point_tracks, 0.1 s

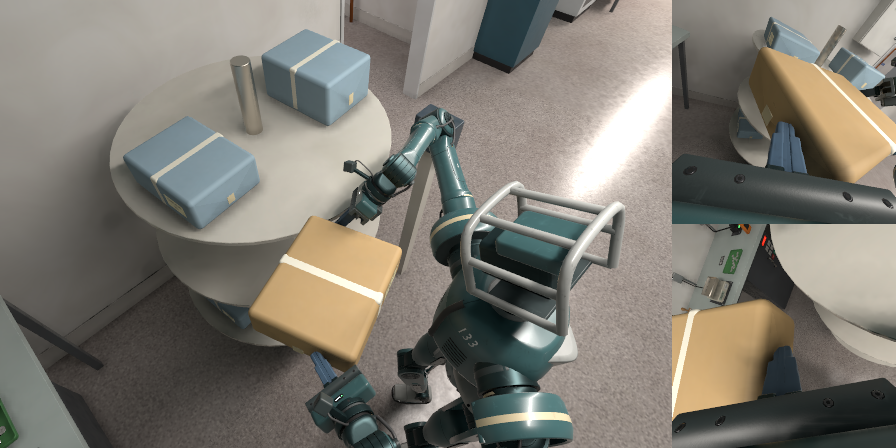R 4 6 953, -66 60 46, 12 -52 85, 0. L -35 263 751, -46 -46 76, 81 -57 14, 0. Camera 1266, 0 -60 -80
0: (370.3, 194.6, 0.898)
1: (336.0, 227.4, 0.945)
2: (337.0, 223.2, 0.962)
10: (346.6, 409.1, 0.659)
11: (321.3, 354.9, 0.752)
12: (312.9, 361.3, 0.749)

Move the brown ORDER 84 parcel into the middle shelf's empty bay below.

0: (370.2, 198.4, 0.889)
1: (335.9, 232.9, 0.931)
2: (336.6, 228.8, 0.948)
10: (348.4, 406.9, 0.662)
11: (324.4, 352.0, 0.754)
12: (315.6, 358.5, 0.752)
